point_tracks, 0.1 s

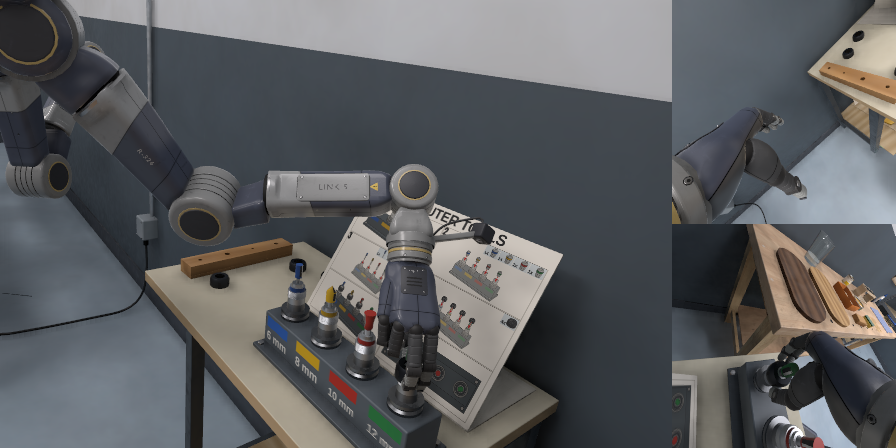R 100 191 678, -11 93 34, 0 34 -94, 43, tips 15 18 124, 24 76 126, 6 76 125, -9 41 57, -22 41 52. L -486 -182 1266, -11 94 34, -89 6 -46, 96, tips 15 12 123, 21 -106 124, 4 -106 125, -13 -107 122, -28 -104 102. Base. Camera 529, 11 -93 -34
0: (424.9, 285.8, 0.637)
1: (406.7, 352.5, 0.707)
2: (413.0, 381.2, 0.648)
3: (0.015, 0.018, 0.124)
4: (0.024, 0.076, 0.126)
5: (0.006, 0.076, 0.125)
6: (-0.009, 0.041, 0.057)
7: (-0.022, 0.041, 0.052)
10: (138.9, 100.9, 1.225)
11: (114.7, 149.8, 1.239)
12: (164.2, 150.0, 1.292)
13: (0.015, 0.012, 0.123)
14: (0.021, -0.106, 0.124)
15: (0.004, -0.106, 0.125)
16: (-0.013, -0.107, 0.122)
17: (-0.028, -0.104, 0.102)
base: (0.000, 0.000, 0.000)

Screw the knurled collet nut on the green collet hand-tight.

0: (424.8, 285.3, 0.638)
1: (395.9, 351.8, 0.706)
2: (424.4, 380.9, 0.651)
3: (0.015, 0.016, 0.124)
4: (0.024, 0.078, 0.125)
5: (0.006, 0.078, 0.125)
6: (-0.010, 0.040, 0.059)
7: (-0.021, 0.040, 0.055)
10: (138.6, 100.9, 1.226)
11: (114.4, 149.8, 1.239)
12: (163.9, 149.9, 1.293)
